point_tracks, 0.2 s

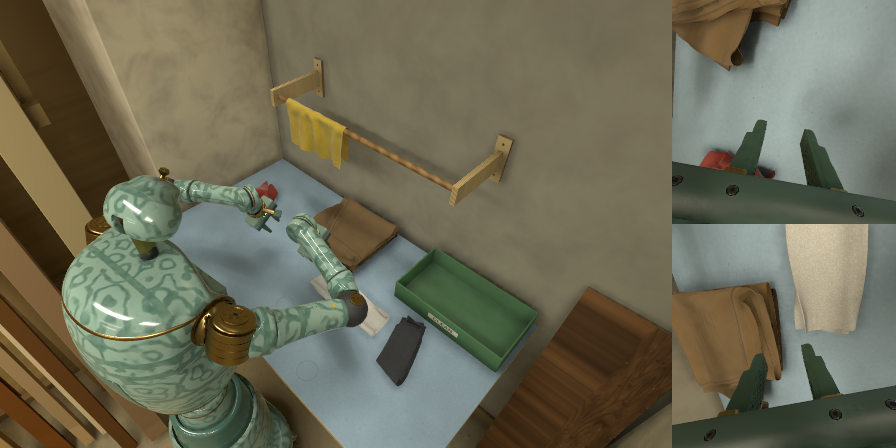R -42 99 1365, 28 41 87, -55 81 -20, 39. L -233 1 1470, 26 40 88, -54 81 -21, 39. Base. Camera 1158, -2 -71 -70
0: (310.8, 238.7, 1.261)
1: (327.4, 244.8, 1.371)
2: (317.8, 259.1, 1.359)
10: (257.2, 209.3, 1.365)
11: (266.8, 229.8, 1.464)
12: (276.0, 216.8, 1.476)
base: (0.000, 0.000, 0.000)

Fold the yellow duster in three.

0: (309.3, 237.6, 1.260)
1: (327.2, 242.1, 1.369)
2: (317.9, 256.7, 1.360)
10: (256.3, 207.5, 1.366)
11: (267.2, 227.2, 1.467)
12: (276.5, 213.3, 1.477)
